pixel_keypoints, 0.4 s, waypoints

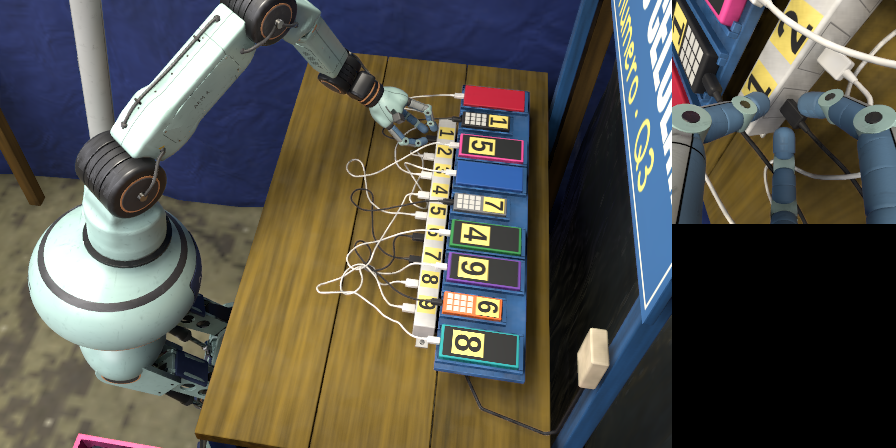R 205 -212 1668, 79 46 42, -61 44 67, 25, tips 0 -21 147, 18 10 146, -17 10 146. Base. Camera 1232, -1 -62 -78

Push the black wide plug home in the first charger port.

R550325511595358512583371509t500500499i500500500m499500500 B500500500
